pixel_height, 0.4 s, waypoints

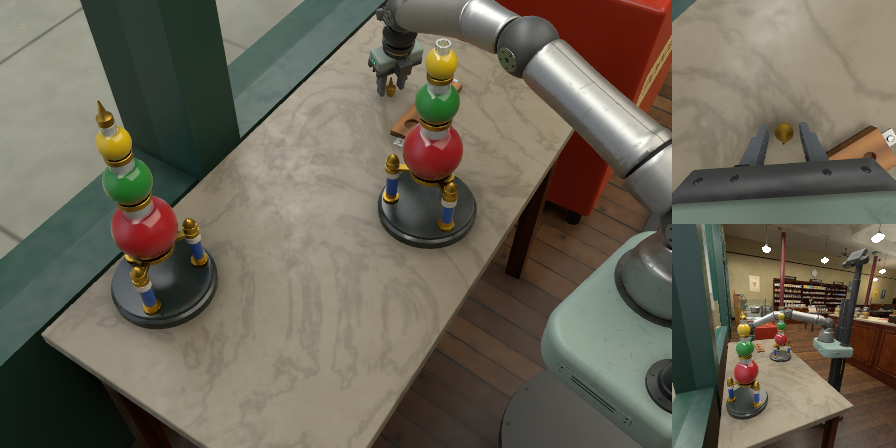R 96 1059 1285, -8 98 16, 89 0 45, 41. Base. Camera 1085, -2 77 64, 100 3 0

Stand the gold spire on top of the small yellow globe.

R390084031499500500459 B500499500
